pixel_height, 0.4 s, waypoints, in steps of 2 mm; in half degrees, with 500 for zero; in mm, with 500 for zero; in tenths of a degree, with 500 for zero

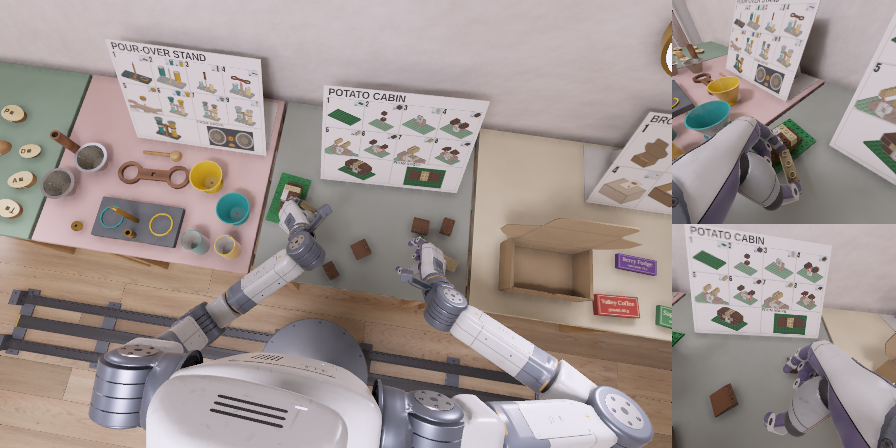R 182 969 180, -41 88 21, 46 0 89, 39, tips 15 9 124, 15 84 125, 6 43 74, -10 40 66, -21 39 59. L -81 1028 331, 33 84 43, 79 0 -61, 27, tips 15 -17 124, 15 -74 125, 6 -45 63, -10 -42 56, -22 -42 51. Base. Camera 1904, 0 96 27, 100 0 0

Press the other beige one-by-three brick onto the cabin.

R405255468t500500500i500500501m500500500r500500500l500500500 L285203433500459500485t501484497i502516497m500500500r500500500l501501500 B500500500
